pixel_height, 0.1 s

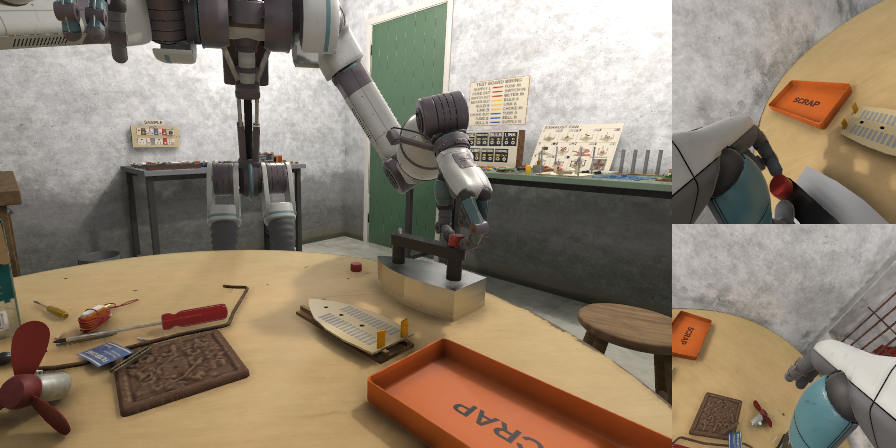R -309 -132 564, 0 100 0, 25 0 -97, 119, tips 21 -14 152, 30 130 154, 6 130 155. L 212 177 655, 1 100 2, -26 -1 97, 19, tips 24 -30 133, 25 -85 135, 9 -54 84. Base. Camera 291, 0 21 98, 100 0 0

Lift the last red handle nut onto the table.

R103039423500500500500 L458244116499550502499t500499500i500499500m500500508 B500500500
